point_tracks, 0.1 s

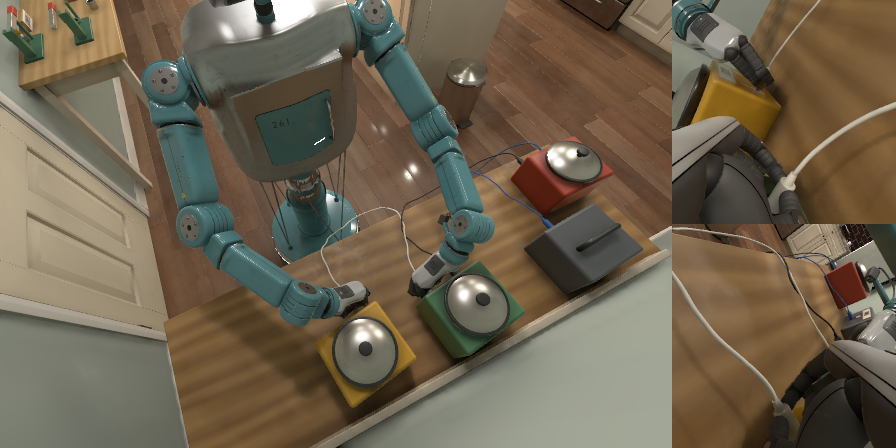R 51 216 780, 23 64 73, 82 -54 22, 2, tips 18 34 106, 19 57 107, 7 45 63. L 233 173 791, 19 65 73, 86 -47 19, 1, tips 19 -35 105, 18 -58 108, 7 -45 63. Base. Camera 826, -5 -45 -89
0: (345.4, 284.7, 0.692)
1: (351.4, 310.6, 0.778)
2: (358.3, 305.4, 0.783)
3: (0.018, 0.034, 0.106)
4: (0.019, 0.057, 0.107)
5: (0.007, 0.045, 0.063)
10: (426.1, 264.3, 0.703)
11: (428.3, 287.9, 0.793)
12: (421.7, 292.0, 0.789)
13: (0.019, -0.035, 0.105)
14: (0.018, -0.058, 0.108)
15: (0.007, -0.045, 0.063)
base: (0.000, 0.000, 0.000)

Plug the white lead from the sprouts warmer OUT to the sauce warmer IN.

0: (345.8, 286.5, 0.690)
1: (352.1, 312.1, 0.776)
2: (358.4, 307.4, 0.780)
3: (0.020, 0.054, 0.095)
4: (0.024, 0.036, 0.091)
10: (425.8, 263.4, 0.704)
11: (427.8, 287.1, 0.794)
12: (421.6, 291.1, 0.791)
13: (0.020, -0.050, 0.097)
14: (0.021, -0.043, 0.098)
15: (0.007, -0.045, 0.062)
